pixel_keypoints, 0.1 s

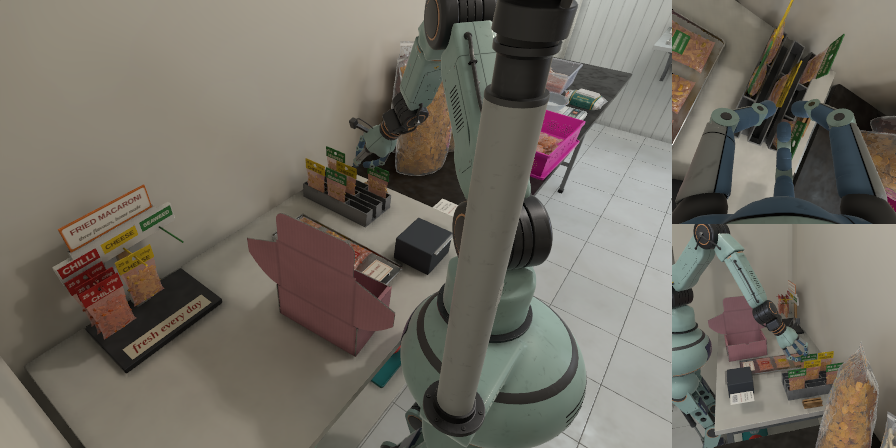R 74 -187 1294, -44 40 80, 64 -49 59, 22, tips 0 -19 147, 16 9 146, -16 9 147. Base. Camera 837, 1 -78 -62

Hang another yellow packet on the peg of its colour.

R540378523515415519524406523t500500499i500500500m501500500 B500500500
